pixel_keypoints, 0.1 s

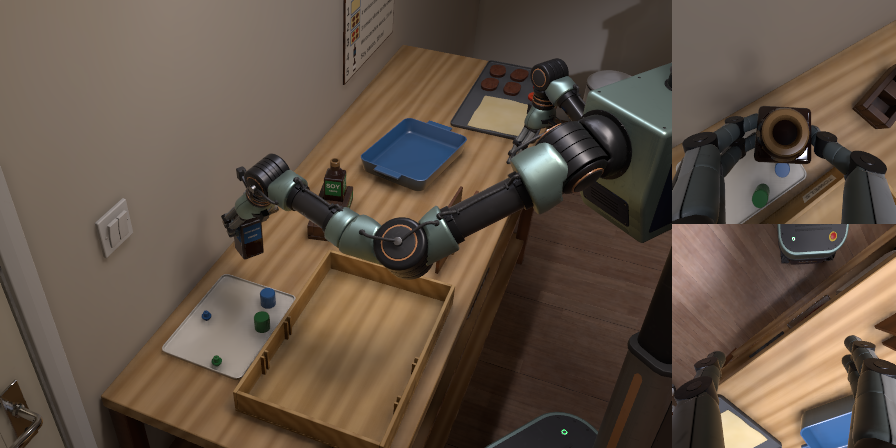R 535 -192 2001, 0 78 63, -86 33 -40, 126, tips 0 -75 146, 12 74 147, -12 74 147. L -198 -2 1651, -28 38 88, 86 -32 41, 46, tips 0 31 145, 12 -31 146, -12 -31 146. Base. Camera 1229, 0 -78 -63

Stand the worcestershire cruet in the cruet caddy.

R703335500715381500675405501 L439434512444463510423469519t500474491i500521494m500521494 B500500500
